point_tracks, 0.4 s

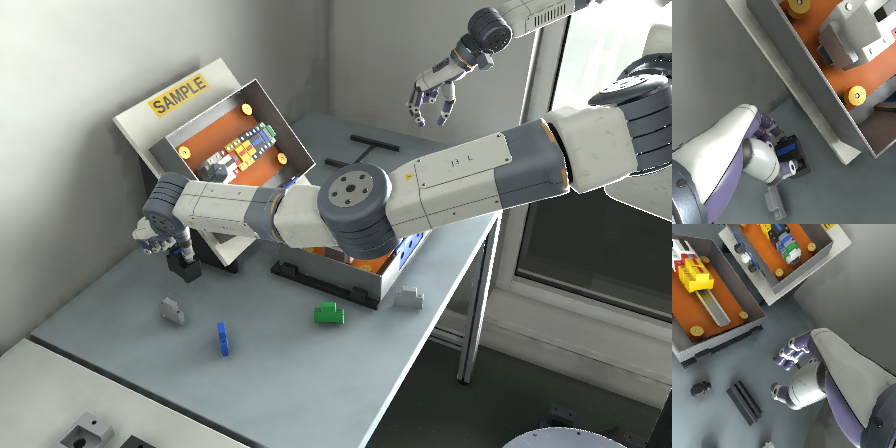R 208 -229 1440, 1 81 59, -100 -3 5, 26, tips 15 26 124, 24 67 125, 7 67 125, -10 40 66, -22 39 59. L -284 50 1196, 16 68 71, 74 39 -54, 14, tips 15 -26 124, 15 -64 126, 7 -44 66, -10 -40 59, -21 -41 53. Base. Camera 837, 0 -81 -59
0: (434.3, 66.7, 1.369)
1: (440.3, 118.9, 1.439)
2: (419.1, 118.4, 1.441)
3: (0.015, 0.026, 0.124)
4: (0.024, 0.067, 0.125)
5: (0.007, 0.067, 0.125)
6: (-0.010, 0.040, 0.066)
7: (-0.022, 0.039, 0.059)
10: (155.9, 204.2, 1.110)
11: (184.9, 254.3, 1.187)
12: (173.6, 246.6, 1.205)
13: (0.015, -0.026, 0.124)
14: (0.015, -0.064, 0.126)
15: (0.007, -0.044, 0.066)
16: (-0.010, -0.040, 0.059)
17: (-0.021, -0.041, 0.053)
base: (0.000, 0.000, 0.000)

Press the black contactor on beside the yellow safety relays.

0: (434.3, 66.8, 1.370)
1: (440.3, 118.9, 1.439)
2: (419.2, 118.5, 1.441)
3: (0.014, 0.026, 0.124)
7: (-0.021, 0.039, 0.059)
10: (134.3, 183.0, 1.037)
11: (164.1, 235.8, 1.118)
12: (156.7, 231.3, 1.129)
13: (0.017, -0.046, 0.118)
14: (0.018, -0.044, 0.119)
15: (0.007, -0.045, 0.063)
16: (-0.011, -0.042, 0.057)
17: (-0.021, -0.042, 0.051)
